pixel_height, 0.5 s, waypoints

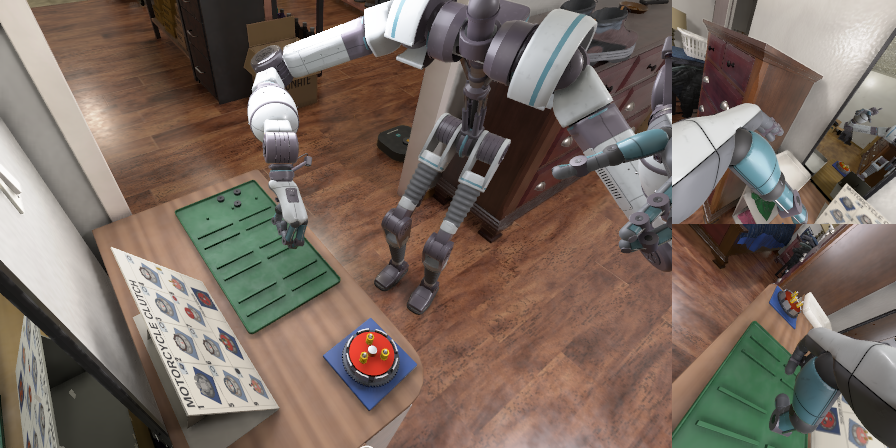R -106 806 687, -30 94 -17, 50 0 -87, 23, tips 24 26 133, 25 84 135, 9 54 93. L 381 342 382, -82 54 -19, -17 9 98, 119, tips 21 13 152, 30 -130 154, 6 -130 154. Base. Camera 899, 4 73 68, 100 -5 0

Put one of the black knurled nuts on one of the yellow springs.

R258215085504492492491t500506499i501498499m500500498 L596199557500500500500 B500500500
